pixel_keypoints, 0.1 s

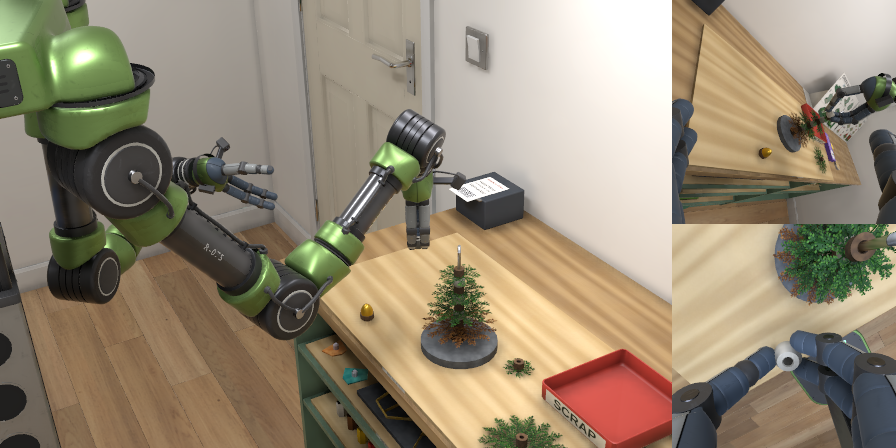R 148 24 1619, 7 88 47, -5 48 -88, 10, tips 0 -14 146, 12 13 147, -12 14 147. L -137 -77 1806, 98 21 -6, 3 -38 -92, 126, tips 0 75 145, 12 -74 147, -12 -74 147. Base. Camera 1005, -6 -88 -48

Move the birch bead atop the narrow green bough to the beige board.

R567468528568550525570558530t500507498i500493497m500494498 L374423500 B500500500
